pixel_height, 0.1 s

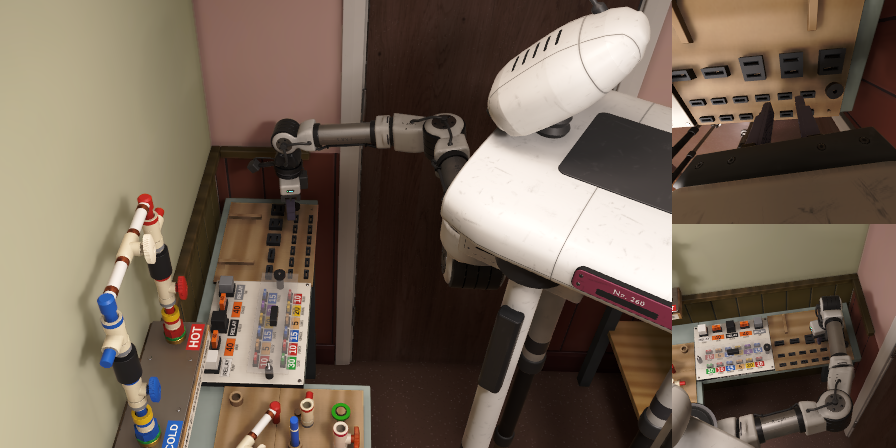R -100 1089 1288, 1 100 0, -12 0 99, 31. Base. Camera 1156, 1 66 75, 100 -1 0

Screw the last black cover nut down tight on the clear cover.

R291202061501442501500 B500500500
